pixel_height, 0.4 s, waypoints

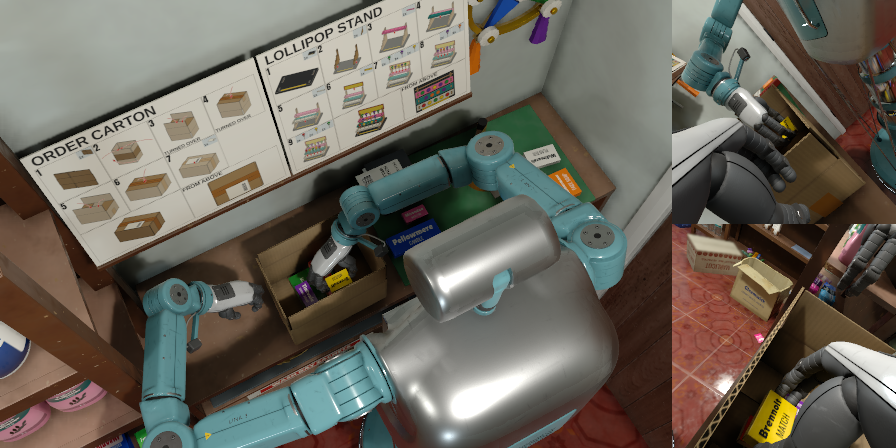R -72 1518 584, 18 98 -12, -91 12 -41, 48, tips 15 13 124, 21 76 125, 4 77 125. L -261 1436 490, 6 100 3, -87 7 -48, 24, tips 15 -27 124, 21 -66 125, 4 -66 125. Base. Camera 1648, -5 90 43, 100 5 0

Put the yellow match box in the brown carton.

R334290072501490500485t500505500i500496500m500498500 L244309212500500500500t500500500i500500500m500500500
